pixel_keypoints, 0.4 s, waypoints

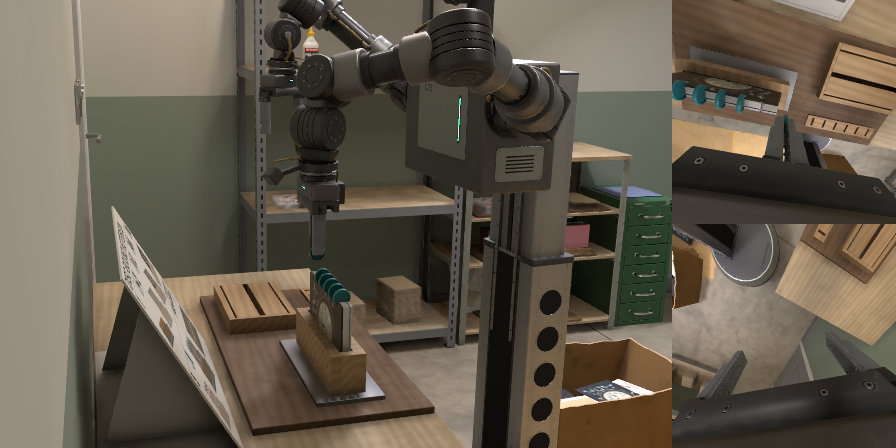R -125 -226 1922, -2 97 24, -54 19 -82, 110. L -33 40 1436, -1 97 25, -28 -24 93, 4. Base. Camera 578, 1 -97 -24

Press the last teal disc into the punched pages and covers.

R446276500 L482445475479546474482550477 B500500500
